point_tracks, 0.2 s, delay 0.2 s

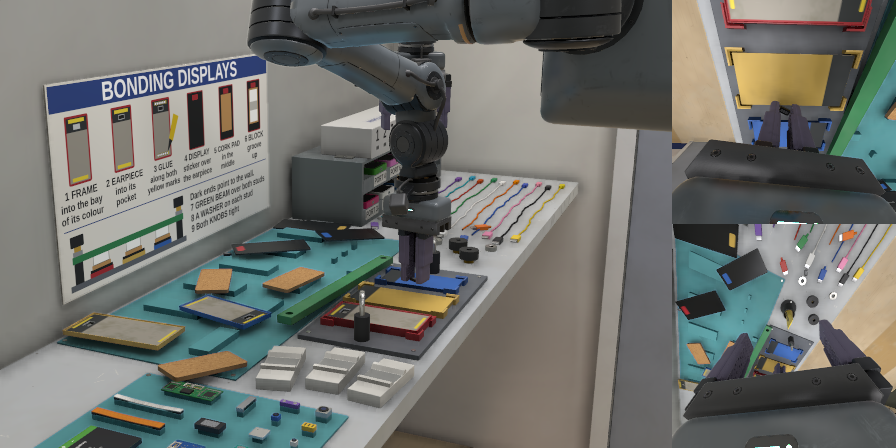R 140 -183 1558, 0 96 27, 98 -5 18, 94. L 124 76 1359, 0 96 27, -83 -15 53, 15. Base. Camera 476, 0 -96 -27
0: (414.8, 52.4, 1.526)
1: (382.1, 121.5, 1.548)
2: (443.8, 119.7, 1.568)
10: (416.1, 197.3, 1.327)
11: (404.4, 270.0, 1.369)
12: (424.4, 274.0, 1.350)
base: (0.000, 0.000, 0.000)

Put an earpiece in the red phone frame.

0: (414.7, 52.4, 1.526)
1: (382.0, 121.5, 1.548)
2: (443.7, 119.7, 1.568)
10: (376.7, 195.9, 1.271)
11: (371.7, 270.7, 1.317)
12: (379.9, 277.2, 1.289)
base: (0.000, 0.000, 0.001)
